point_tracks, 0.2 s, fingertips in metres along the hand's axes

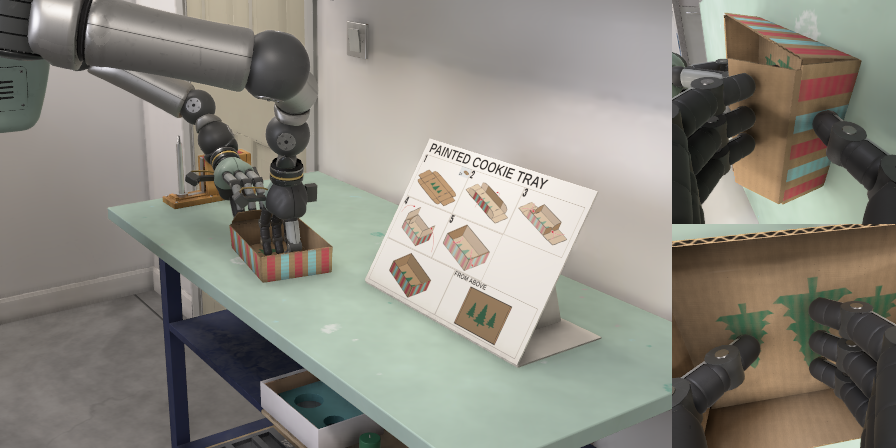R -95 53 1724, -5 89 45, -37 -44 82, 32, tips 0 -25 144, 23 25 147, 0 25 147, -23 25 147. L -168 -15 1813, 36 69 -63, -19 71 68, 38, tips 0 29 145, 23 -27 146, 0 -27 146, -23 -27 147. Base. Camera 628, 0 -95 -32
0: (285.0, 192.6, 1.670)
1: (288.0, 258.3, 1.702)
2: (278.7, 245.2, 1.745)
3 thumb: (0.000, -0.025, 0.144)
4 index: (0.023, 0.025, 0.147)
5 middle: (0.000, 0.025, 0.147)
6 ring: (-0.023, 0.025, 0.147)
10: (230.7, 174.4, 1.888)
11: (246.6, 226.0, 1.833)
12: (250.3, 204.6, 1.793)
13 thumb: (0.000, 0.029, 0.145)
14 index: (0.023, -0.027, 0.146)
15 middle: (0.000, -0.027, 0.146)
16 ring: (-0.023, -0.027, 0.147)
base: (0.000, 0.000, 0.000)

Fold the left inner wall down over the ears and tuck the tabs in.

0: (285.5, 201.5, 1.671)
1: (288.5, 267.9, 1.702)
2: (277.4, 251.5, 1.753)
3 thumb: (0.000, -0.035, 0.148)
4 index: (0.023, 0.025, 0.146)
10: (232.8, 170.1, 1.870)
11: (246.8, 227.2, 1.834)
12: (252.1, 208.8, 1.787)
13 thumb: (0.000, 0.030, 0.145)
14 index: (0.023, -0.028, 0.147)
15 middle: (0.000, -0.028, 0.147)
16 ring: (-0.023, -0.028, 0.147)
